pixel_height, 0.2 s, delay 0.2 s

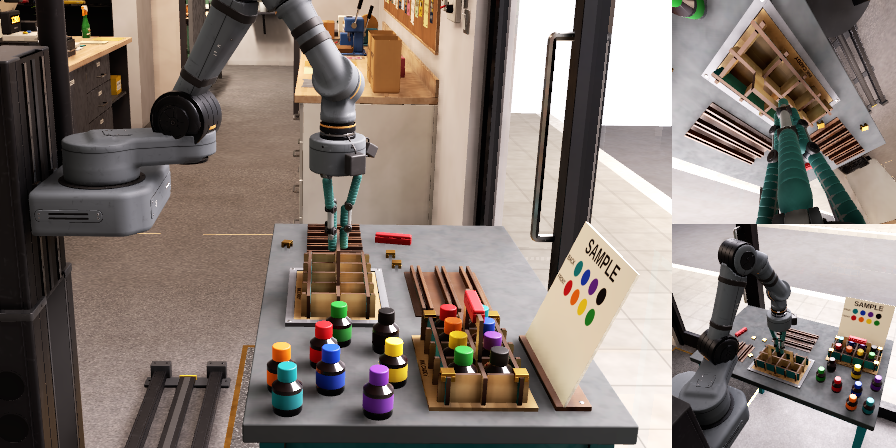R 9 510 1510, 0 100 3, -100 0 -1, 11. Base. Camera 620, 1 30 95, 100 -2 0

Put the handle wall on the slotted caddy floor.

R335241110500500500513 B500500500
